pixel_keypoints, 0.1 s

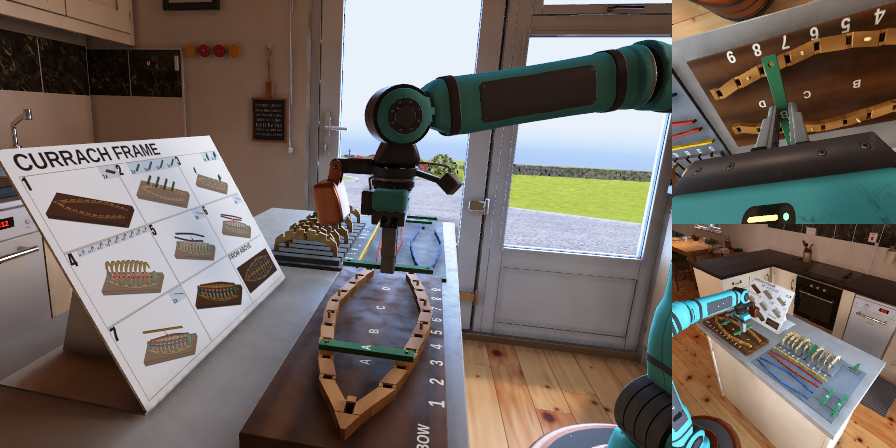R 82 61 705, -3 97 24, -21 23 -95, 14. Camera 309, 3 -97 -23

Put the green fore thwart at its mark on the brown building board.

R550459409546580403545587419
